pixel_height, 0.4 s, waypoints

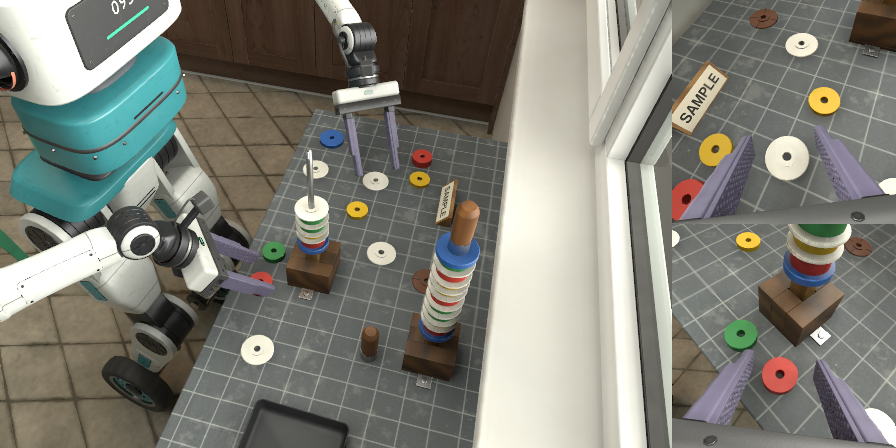R -137 822 582, 58 77 27, 43 0 -90, 68. L 87 822 851, 17 77 -62, -97 0 -26, 68. Base. Camera 870, 0 76 65, 100 0 0

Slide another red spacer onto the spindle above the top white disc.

R261280018500501500500 L376166049 B500500500
